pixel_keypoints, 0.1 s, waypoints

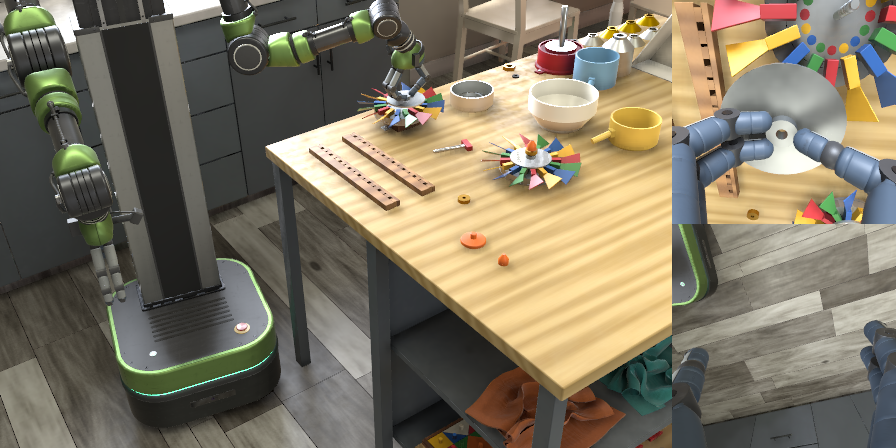R -428 93 1466, 6 82 57, 35 52 -78, 126, tips 0 -75 146, 12 74 147, -12 74 147. L 185 -330 2031, 2 84 54, 88 -27 40, 15, tips 0 16 128, 12 -17 131, -12 -15 130. Base. Camera 1810, -6 -82 -56

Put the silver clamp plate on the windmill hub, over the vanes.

R260494500270540500279605499 L566229533568291531562293534t500496499i500506496m500503499 B500500499
